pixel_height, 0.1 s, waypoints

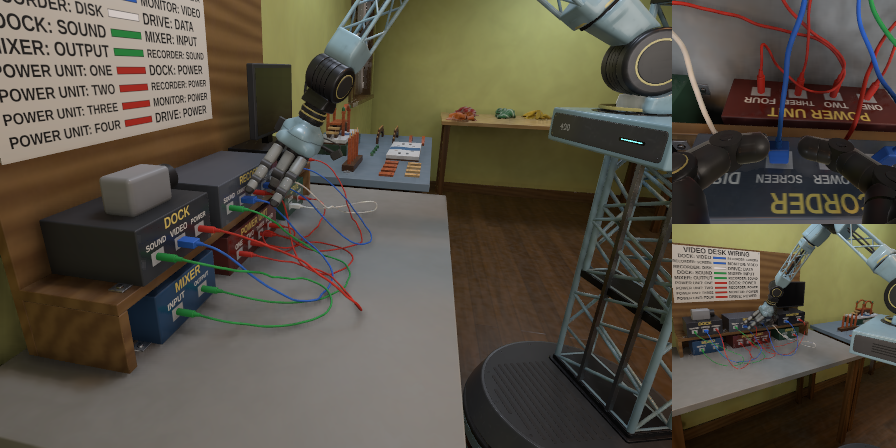R -134 274 970, -44 90 4, -17 -4 -99, 25, tips 0 -25 158, 30 124 157, 0 23 160, -30 122 160. Camera 421, 1 35 94, 100 -2 0

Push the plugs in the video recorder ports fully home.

R278187143500500500499t500500500i500500500m500501500r500504496
